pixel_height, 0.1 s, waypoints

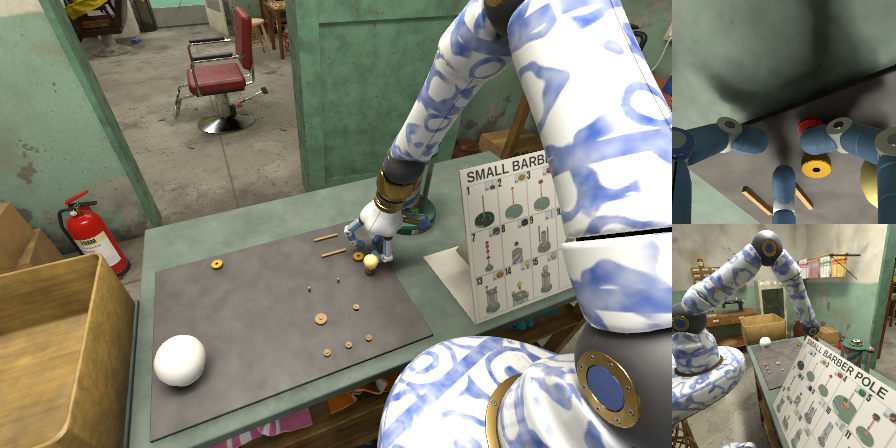R 71 569 554, -19 98 11, -59 -2 -80, 28, tips 0 -22 133, 19 11 132, -19 11 132. Base. Camera 589, -1 66 75, 100 1 0

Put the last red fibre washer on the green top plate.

R369249014500500500499t500500500i499500500m500500500 B500500500
